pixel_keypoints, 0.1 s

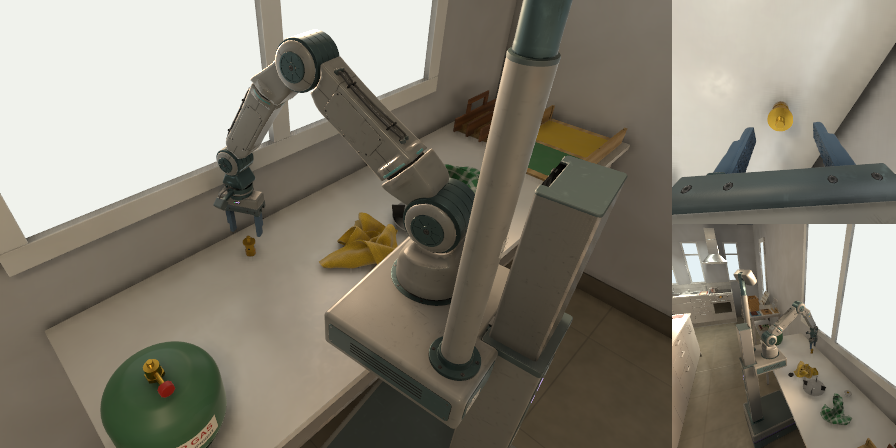R -247 13 1246, 0 78 63, -96 -18 22, 68. Base. Camera 1650, -1 -78 -62

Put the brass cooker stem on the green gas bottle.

R406463510427520509398511509 B500500500
